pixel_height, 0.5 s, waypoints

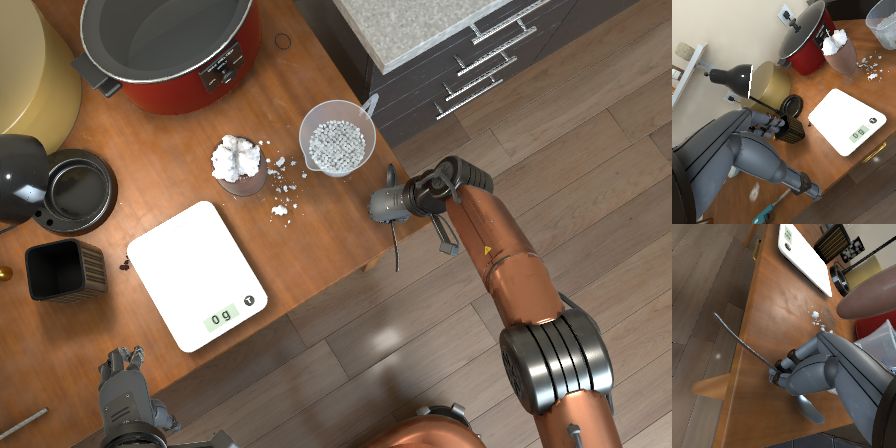R 101 1028 207, 11 99 1, -99 11 2, 0, tips 11 34 104, 17 40 105, 3 42 105, -11 42 102. L -212 739 -60, 0 100 0, 53 0 -85, 81, tips 13 10 103, 18 -89 104, 3 -89 105, -11 -90 102. Camera 1045, 1 98 19, 100 -1 0

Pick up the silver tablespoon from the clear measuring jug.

R394220017502459490500t502506498i500497499m500500500r501500500 L153388306
